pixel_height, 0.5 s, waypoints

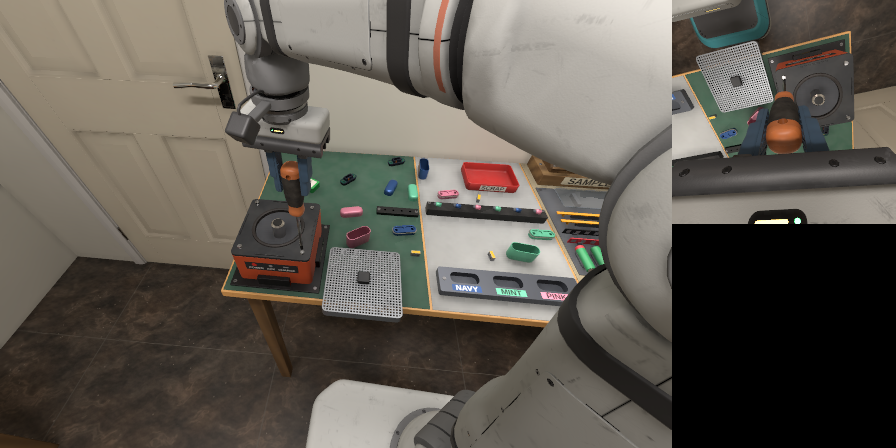R -67 308 361, 0 100 0, -97 0 25, 31. Base. Head 8 48. Camera 579, 0 74 67, 100 0 0

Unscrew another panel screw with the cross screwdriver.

R292183272500633500491 B500500500
